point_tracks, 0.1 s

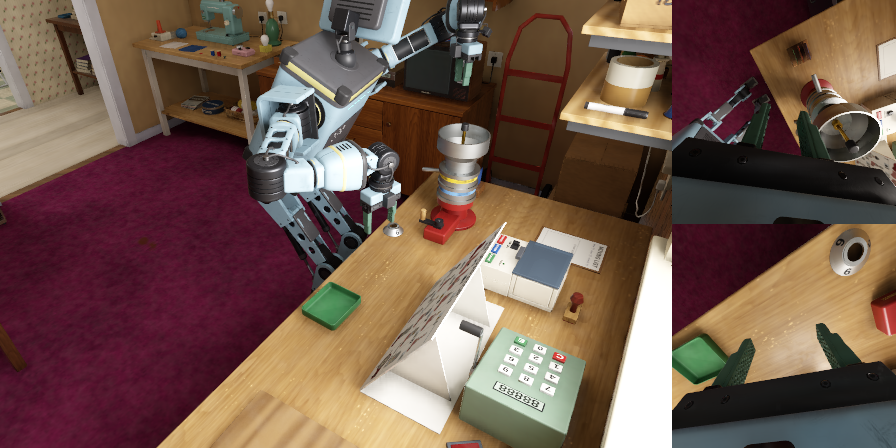R 125 -2 1369, 2 82 58, 78 -37 50, 80. L 402 -462 1523, 4 81 58, 32 55 -77, 36. Base. Camera 1687, -3 -81 -58
0: (379.9, 186.3, 1.299)
1: (365.4, 228.8, 1.344)
2: (391.1, 215.9, 1.394)
10: (465.6, 39.6, 1.452)
11: (465.5, 81.2, 1.501)
12: (456.4, 75.8, 1.544)
base: (0.000, 0.000, 0.000)

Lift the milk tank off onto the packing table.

0: (379.9, 186.4, 1.299)
1: (365.5, 228.9, 1.344)
2: (391.1, 216.0, 1.393)
10: (463.1, 45.8, 1.421)
11: (463.2, 88.1, 1.469)
12: (453.8, 82.4, 1.512)
